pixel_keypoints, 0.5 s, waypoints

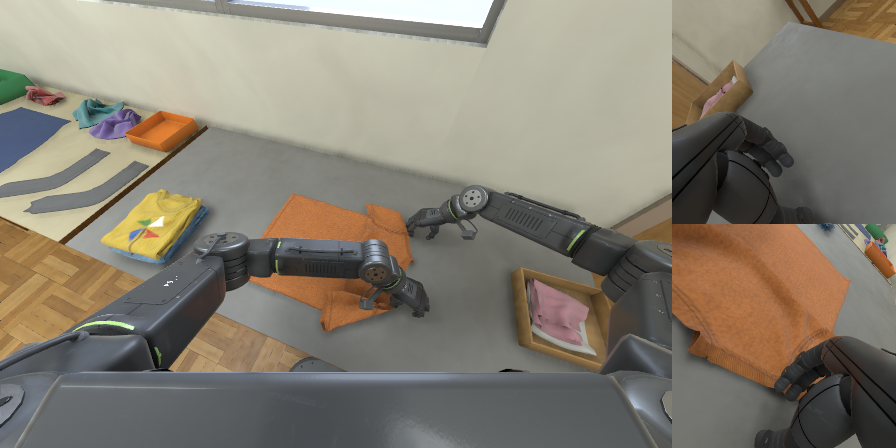R 263 36 699, 7 60 80, -95 -22 24, 35, tips 12 15 105, 18 63 105, 3 63 105, -11 64 102, -24 65 92. L 175 214 566, 7 60 80, -93 -24 26, 37, tips 12 -14 104, 18 -64 106, 3 -64 105, -11 -64 102, -24 -66 92. Base. Head 0 54. Camera 1401, 0 -58 -82

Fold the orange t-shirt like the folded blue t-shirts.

R599466451599510455577503460t500497500i500504500m500504500r500503500l500504500 L587588407561611426588622423t500503500i500497500m500496500r500496500l501496500 B500500500
